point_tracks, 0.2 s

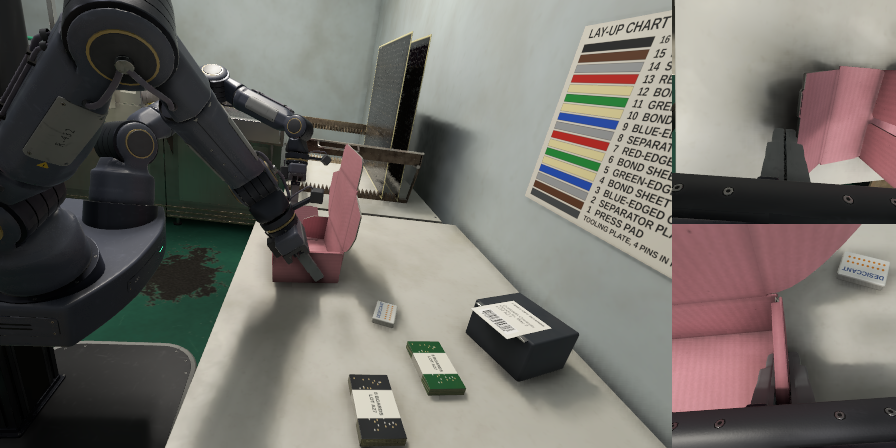R -41 98 724, 48 77 42, 17 39 -91, 9. L -122 -50 1024, -8 99 7, 20 9 -98, 0. Base. Camera 392, 14 -92 -37
0: (283.4, 225.9, 0.673)
1: (314.2, 267.2, 0.737)
2: (315.8, 274.6, 0.711)
10: (295.7, 164.1, 1.015)
11: (293.0, 206.0, 1.014)
12: (292.4, 205.7, 1.034)
base: (0.000, 0.000, 0.000)

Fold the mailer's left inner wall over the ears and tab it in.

0: (283.2, 227.0, 0.675)
1: (314.7, 267.9, 0.738)
2: (316.3, 275.0, 0.712)
10: (295.9, 158.6, 1.018)
11: (294.6, 198.7, 0.982)
12: (292.7, 201.1, 1.038)
